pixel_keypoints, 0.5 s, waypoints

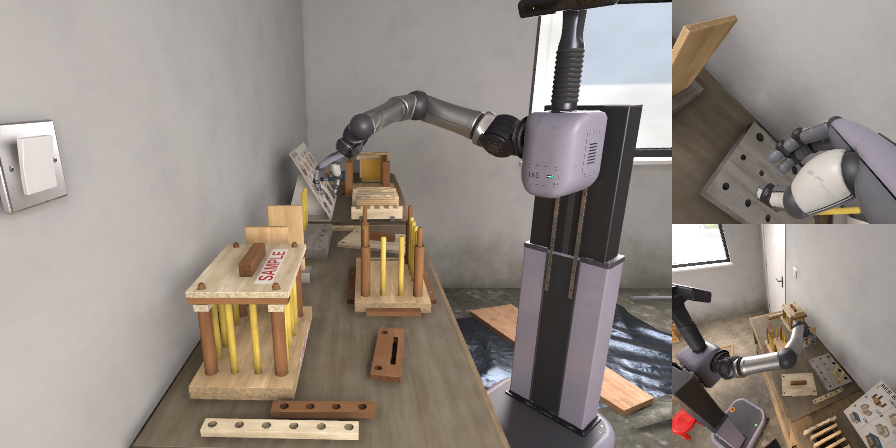R -22 -97 1242, 3 95 31, -98 -3 18, 20, tips 12 23 105, 20 55 106, 5 56 105, -8 34 55. Base. Camera 483, -2 -96 -28

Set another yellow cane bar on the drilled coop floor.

R466378645472434639463433639t500500500i500500500m500500501r500500500 B500500500
